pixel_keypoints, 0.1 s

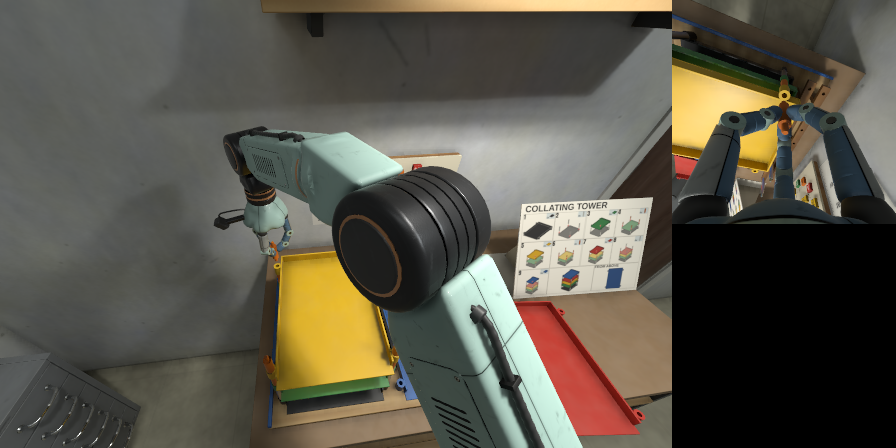R -152 60 622, 0 76 65, 6 -65 76, 7, tips 0 -11 145, 10 6 146, -11 7 146. Base. Head -8 40. Camera 710, 0 -76 -65

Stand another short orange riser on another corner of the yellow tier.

R429479504435549488439525519t500528480i464480466m535479467 B500500500
